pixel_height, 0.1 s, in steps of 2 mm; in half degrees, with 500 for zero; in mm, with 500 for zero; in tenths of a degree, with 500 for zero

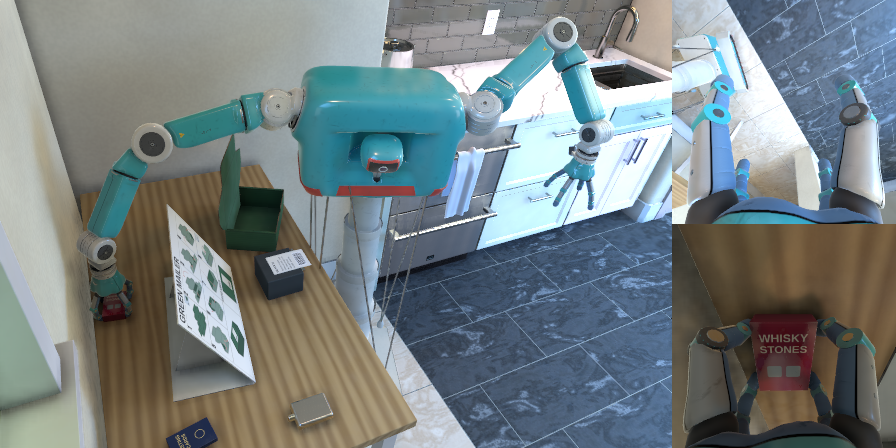R -526 1055 930, 1 100 0, 87 -1 -49, 79, tips 0 -47 123, 45 0 123, 0 45 123, -46 0 123. L 774 823 1260, -1 100 1, 75 0 66, 126, tips 0 73 123, 73 0 123, 0 -73 123, -73 0 123. Base. Camera 1870, 4 62 79, 100 -7 0

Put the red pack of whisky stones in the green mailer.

R113303411500500500485t500510499i484500498m500483498r517500497 L567194523t500500500i499500500m500500500r500500500 B500500500
